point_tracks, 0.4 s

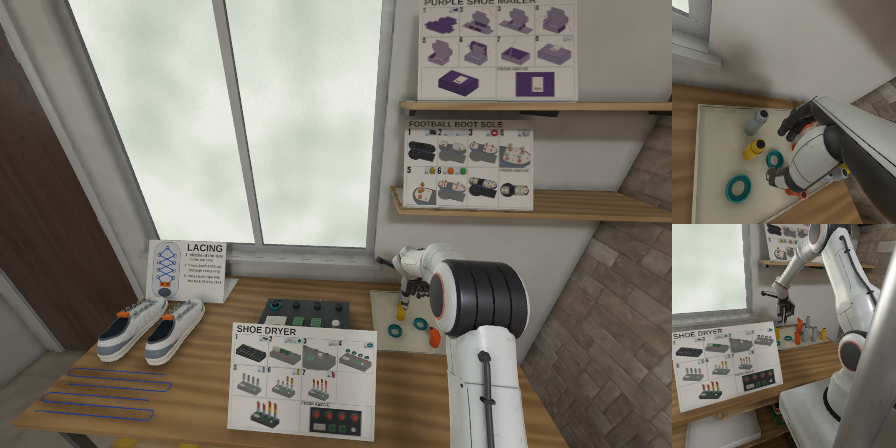R 297 295 964, -1 89 46, 67 -33 66, 67, tips 22 22 177, 34 110 178, 9 110 178, -14 57 94, -30 55 85. Base. Camera 853, 0 -89 -46
0: (415.2, 273.5, 0.909)
1: (405.0, 303.7, 0.935)
2: (415.3, 292.0, 0.993)
3: (0.022, 0.022, 0.177)
4: (0.034, 0.110, 0.178)
5: (0.009, 0.110, 0.178)
6: (-0.014, 0.057, 0.094)
7: (-0.030, 0.055, 0.085)
base: (0.000, 0.000, 0.000)

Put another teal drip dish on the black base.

0: (428.8, 280.9, 0.920)
1: (418.1, 310.3, 0.948)
2: (428.5, 298.8, 1.002)
7: (-0.031, 0.056, 0.084)
